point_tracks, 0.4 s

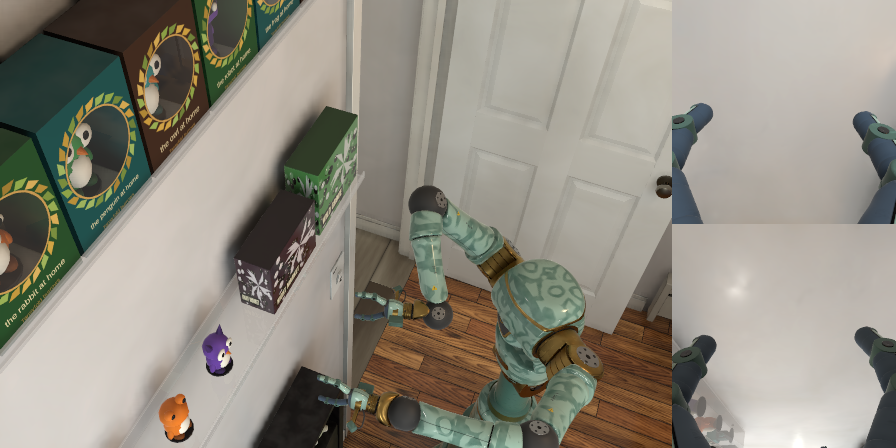R 51 180 1599, -99 -10 9, 1 67 74, 70, tips 0 -40 97, 0 40 97. L -28 332 1463, -95 -23 21, 0 -66 -75, 70, tips 0 41 97, 0 -40 97. Camera 2722, 0 -66 -75
0: (412.6, 310.7, 1.588)
1: (358.5, 292.6, 1.566)
2: (357.7, 316.5, 1.633)
3: (0.000, -0.040, 0.097)
4: (0.000, 0.040, 0.097)
10: (378.4, 404.7, 1.438)
11: (320.8, 376.3, 1.429)
12: (321.5, 398.5, 1.497)
13: (0.000, 0.041, 0.097)
14: (0.000, -0.040, 0.097)

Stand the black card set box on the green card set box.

0: (414.2, 298.2, 1.552)
1: (358.9, 279.5, 1.530)
2: (358.1, 304.4, 1.597)
3: (0.000, -0.041, 0.097)
4: (0.000, 0.041, 0.097)
10: (379.3, 392.7, 1.403)
11: (320.2, 363.5, 1.394)
12: (320.9, 386.8, 1.462)
14: (0.000, -0.041, 0.097)
